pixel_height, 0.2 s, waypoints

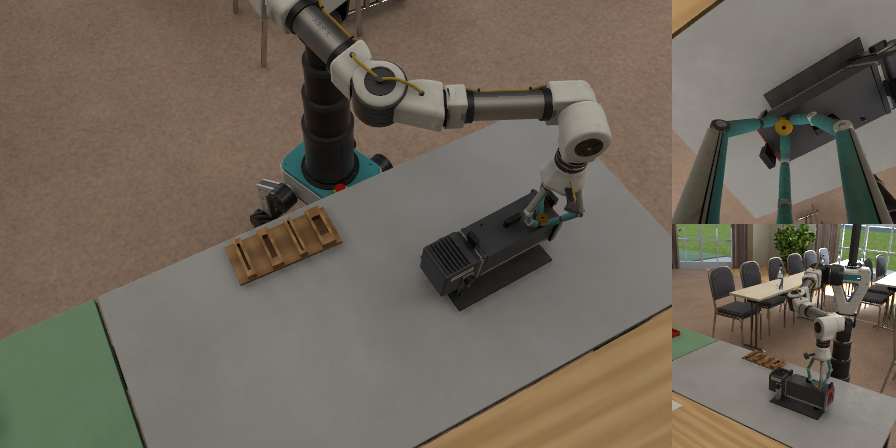R 411 1149 712, 0 100 1, -85 -1 52, 21, tips 0 -17 199, 16 8 200, -14 10 199. Base. Camera 1291, -2 85 52, 100 3 0

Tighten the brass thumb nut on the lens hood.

R541218142500615501485t500512496i482492493m515488494 B500500500
